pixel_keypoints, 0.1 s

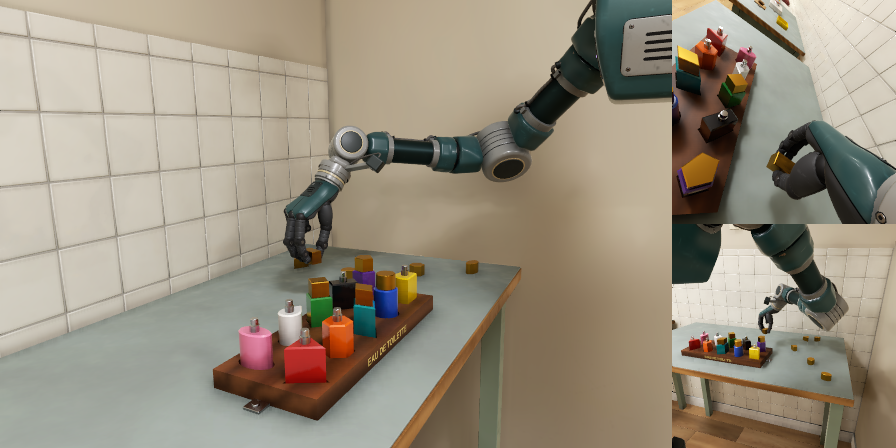R -46 57 922, 2 98 19, -78 13 -61, 16, tips 15 32 124, 23 63 125, 6 63 125, -10 43 56, -22 42 51. Base. Camera 316, -3 -98 -18

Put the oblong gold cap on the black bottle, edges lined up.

R478446479484541476476545481t501512497i499494498m500494498r500500500l500500500 B500500500
